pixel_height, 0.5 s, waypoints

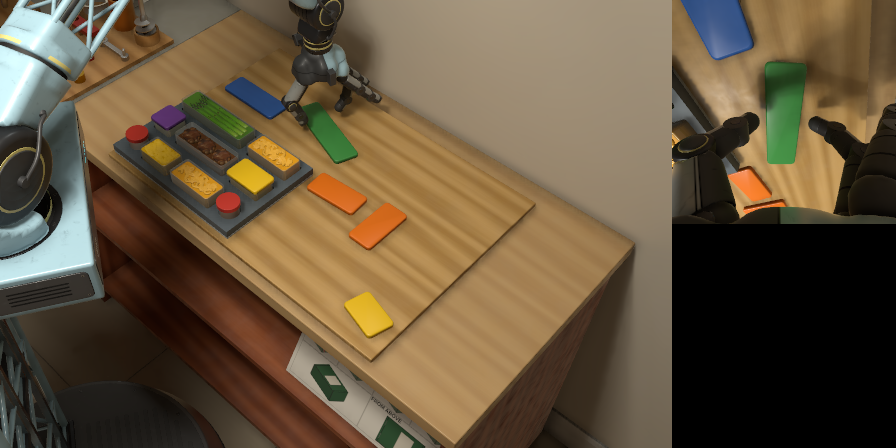R -11 1185 1366, 4 100 1, 89 -4 46, 66, tips 0 -45 172, 30 125 157, 0 44 174, -30 122 159. Base. Camera 1243, 1 75 66, 100 -2 0

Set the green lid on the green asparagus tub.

R325126032501500500501t500500500i500500500m500500500r500502498 B500500500
